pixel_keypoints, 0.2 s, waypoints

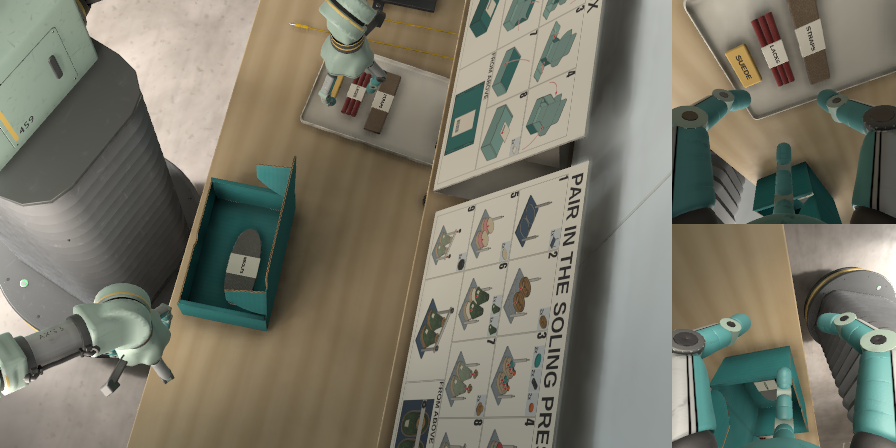R -311 212 1469, -2 34 94, -58 -77 26, 74, tips 0 -45 147, 39 23 147, -39 23 146. L 21 -268 1666, 1 36 93, 98 17 -7, 74, tips 0 45 147, 39 -23 147, -39 -23 147. Base. Camera 1593, 4 -35 -94

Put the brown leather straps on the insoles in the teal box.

R302663500329718501302655500t500500500i501500500m500500500 L543229515568290512519270517t500500500i501500500m500500501 B500500500
